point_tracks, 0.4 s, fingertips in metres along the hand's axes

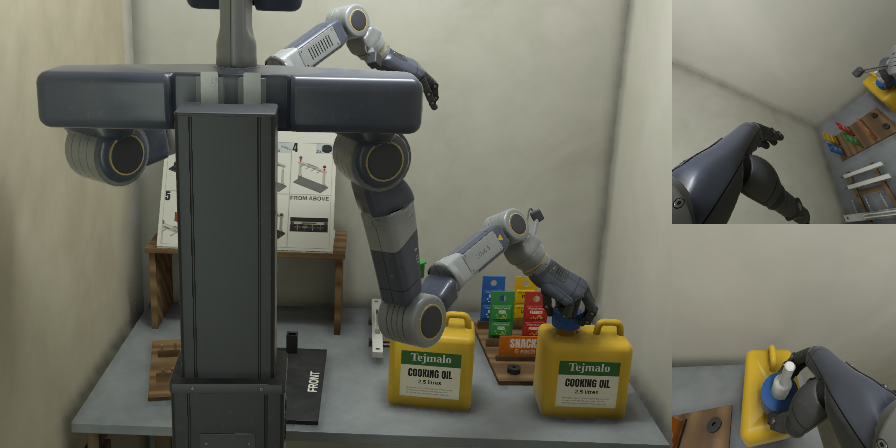R 466 181 1753, 17 78 60, 87 17 -47, 49, tips 13 12 124, 24 77 126, 6 76 125, -10 41 58, -22 41 52. L 151 -247 1859, 7 79 61, -98 18 -12, 96, tips 15 12 123, 21 -106 124, 4 -106 125, -13 -107 122, -28 -104 102. Base. Camera 859, 2 -96 -28
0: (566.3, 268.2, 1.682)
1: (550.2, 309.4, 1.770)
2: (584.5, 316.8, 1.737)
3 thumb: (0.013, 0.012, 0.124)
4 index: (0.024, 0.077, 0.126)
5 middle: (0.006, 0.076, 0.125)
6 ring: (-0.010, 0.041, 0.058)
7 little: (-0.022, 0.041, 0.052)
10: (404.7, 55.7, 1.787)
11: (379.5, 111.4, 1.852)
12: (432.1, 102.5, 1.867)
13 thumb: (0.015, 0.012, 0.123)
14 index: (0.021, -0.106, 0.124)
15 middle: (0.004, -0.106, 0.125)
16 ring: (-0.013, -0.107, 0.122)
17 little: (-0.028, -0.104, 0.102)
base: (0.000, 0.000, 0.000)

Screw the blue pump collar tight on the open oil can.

0: (552.5, 264.1, 1.704)
1: (558.5, 308.3, 1.778)
2: (576.1, 317.9, 1.730)
3 thumb: (0.017, 0.029, 0.122)
4 index: (0.023, 0.070, 0.124)
5 middle: (0.006, 0.070, 0.124)
6 ring: (-0.010, 0.042, 0.056)
7 little: (-0.021, 0.041, 0.052)
10: (405.1, 55.9, 1.787)
11: (379.9, 111.5, 1.853)
12: (432.5, 102.6, 1.867)
